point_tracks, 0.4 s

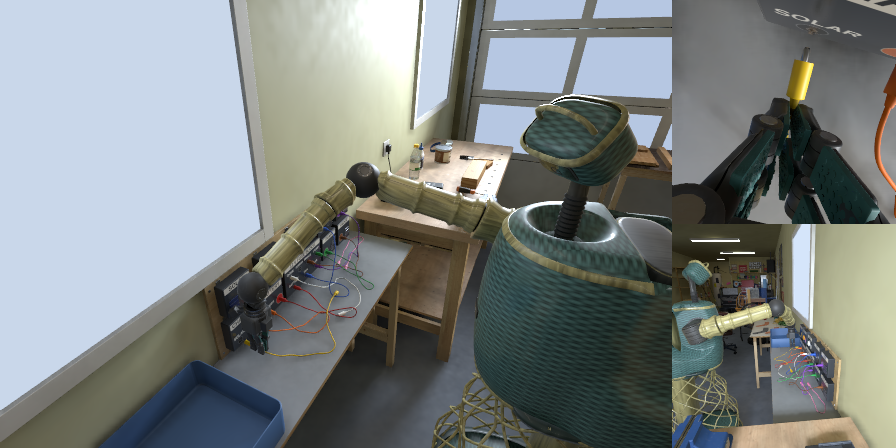R -239 379 1151, -3 87 50, 50 -42 76, 5. Base. Camera 942, -2 -88 -48
0: (255.1, 316.0, 1.091)
1: (255.7, 347.2, 1.142)
2: (260.9, 341.8, 1.161)
base: (0.000, 0.000, 0.000)

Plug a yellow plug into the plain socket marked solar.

0: (251.4, 315.9, 1.094)
1: (252.6, 346.5, 1.146)
2: (256.9, 342.2, 1.161)
